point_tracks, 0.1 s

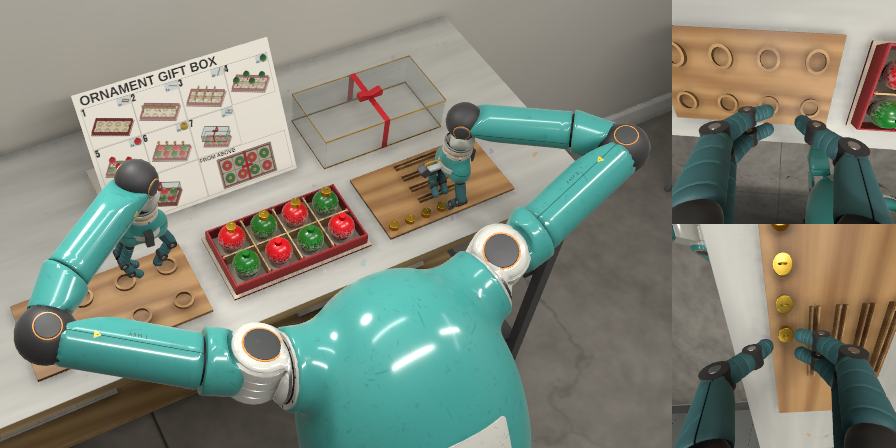R 233 -58 1961, -6 60 80, -47 -72 51, 23, tips 0 -21 146, 12 19 146, -12 19 147. L -352 73 1715, -9 62 78, 88 -32 35, 23, tips 0 21 145, 12 -19 146, -12 -19 147. Base. Camera 1543, 5 -62 -79
0: (453.7, 158.7, 1.865)
1: (449.9, 202.8, 1.950)
2: (439.2, 188.6, 1.971)
3: (0.000, -0.021, 0.146)
4: (0.012, 0.019, 0.146)
5: (-0.012, 0.019, 0.147)
10: (141.0, 222.1, 1.621)
11: (156.8, 258.6, 1.722)
12: (135.0, 266.2, 1.707)
13: (0.000, 0.021, 0.145)
14: (0.012, -0.019, 0.146)
15: (-0.012, -0.019, 0.147)
base: (0.000, 0.000, 0.000)

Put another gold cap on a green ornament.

0: (452.7, 161.7, 1.873)
1: (449.0, 205.5, 1.958)
2: (438.2, 191.2, 1.980)
3: (0.000, -0.020, 0.146)
4: (0.012, 0.020, 0.146)
10: (141.1, 222.1, 1.621)
11: (156.8, 258.5, 1.722)
12: (135.1, 266.1, 1.707)
